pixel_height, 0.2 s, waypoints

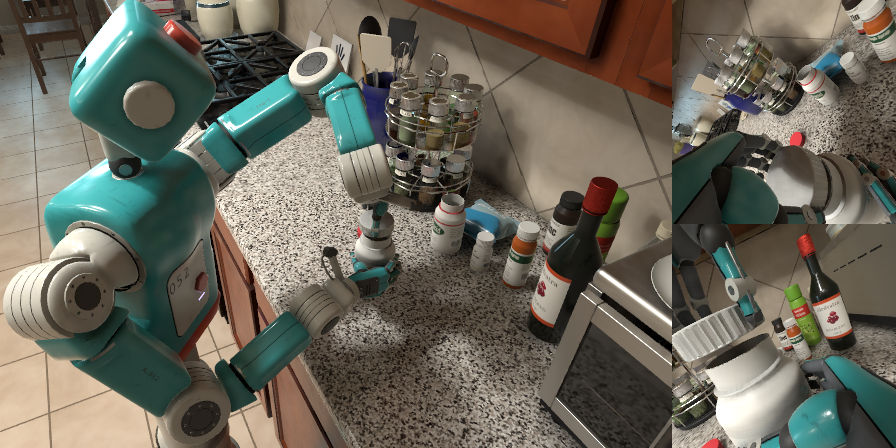R 65 548 625, 10 17 98, 99 0 -10, 61, tips 10 -5 82, 13 66 83, 2 65 83, -9 65 81, -19 61 71. L 67 476 628, 0 100 2, -26 2 -96, 47, tips 10 -3 82, 13 -60 83, 2 -61 83, -9 -57 80, -18 -55 72. Camera 674, 0 61 79, 100 0 0

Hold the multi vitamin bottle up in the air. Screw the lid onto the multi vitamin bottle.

R374257126500502501485t499530500i501488502m501487499r500494501l500500500 L378225194506496501486t501467492i500520498m501511499r501506500
